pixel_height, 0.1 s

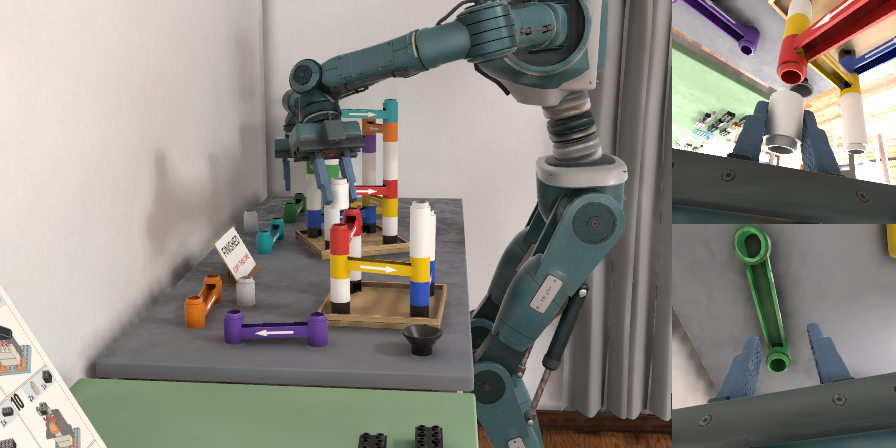R -95 403 2248, 1 100 0, 100 -1 -8, 45. L 3 274 1439, 21 84 -50, 92 0 38, 31. Base. Camera 486, 0 22 98, 100 1 0

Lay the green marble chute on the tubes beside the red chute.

R294188074500500501500 L338194212500500500469 B500500500
